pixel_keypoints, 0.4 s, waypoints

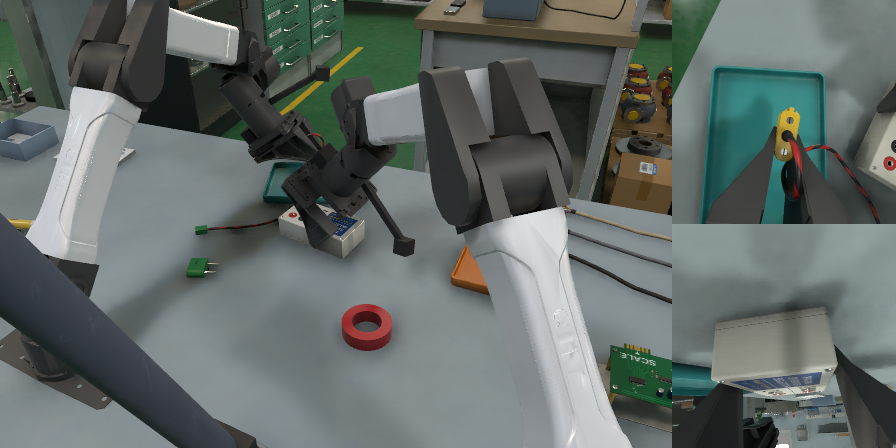R -10 8 864, -49 43 76, -55 53 -65, 75. L -25 -118 966, 59 73 35, -21 56 -80, 13. Camera 520, -2 -82 -57

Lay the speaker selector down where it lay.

R534453499510482501475532499 L442337511483423514486414506
